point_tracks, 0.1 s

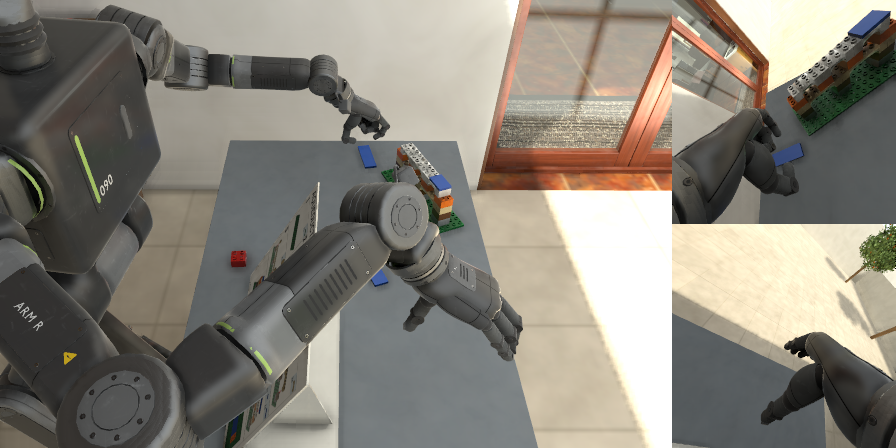R 154 134 723, 0 73 68, 99 10 -11, 96, tips 15 -12 123, 21 106 124, 4 106 125, -13 107 122, -28 104 102. L 72 -207 1441, -1 73 68, -95 20 -24, 28, tips 16 -17 107, 16 -77 108, 6 -43 74, -10 -40 66, -22 -39 59. Base. Camera 1688, 0 -73 -69
0: (472.1, 264.1, 0.641)
1: (410.5, 322.9, 0.729)
2: (502.9, 334.0, 0.717)
3: (0.015, -0.012, 0.123)
4: (0.021, 0.106, 0.124)
5: (0.004, 0.106, 0.125)
6: (-0.013, 0.107, 0.122)
7: (-0.028, 0.104, 0.102)
10: (365.7, 99.7, 1.359)
11: (354.4, 142.8, 1.436)
12: (372.2, 139.6, 1.447)
13: (0.016, -0.017, 0.107)
14: (0.016, -0.077, 0.108)
15: (0.006, -0.043, 0.074)
16: (-0.010, -0.040, 0.066)
17: (-0.022, -0.039, 0.059)
base: (0.000, 0.000, 0.000)

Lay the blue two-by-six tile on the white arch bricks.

0: (472.1, 264.1, 0.641)
1: (410.5, 322.9, 0.730)
2: (502.9, 334.0, 0.717)
10: (367.6, 100.9, 1.410)
11: (356.5, 142.1, 1.488)
12: (374.5, 139.5, 1.497)
13: (0.016, -0.016, 0.107)
14: (0.017, -0.077, 0.108)
17: (-0.021, -0.039, 0.059)
